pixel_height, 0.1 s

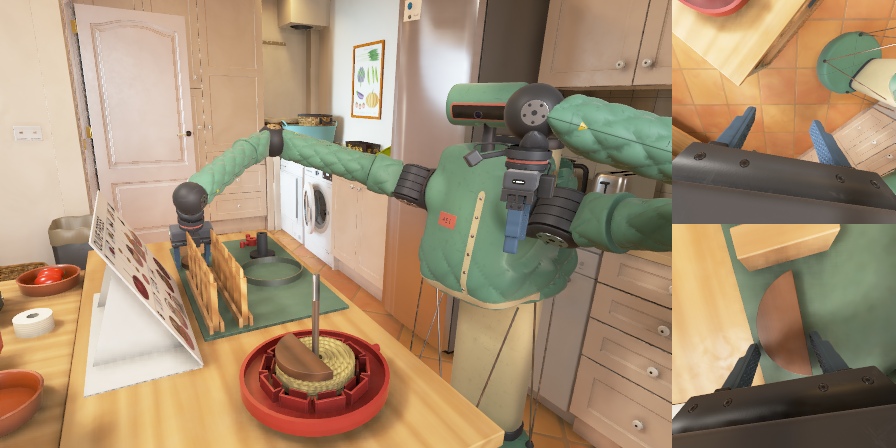R -406 452 1122, -12 97 23, 89 0 46, 69. L 311 215 669, 0 100 0, 53 0 85, 76. Base. Camera 476, 1 28 96, 100 -2 0

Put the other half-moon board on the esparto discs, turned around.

R192261024500500500485 L514238261 B500500500
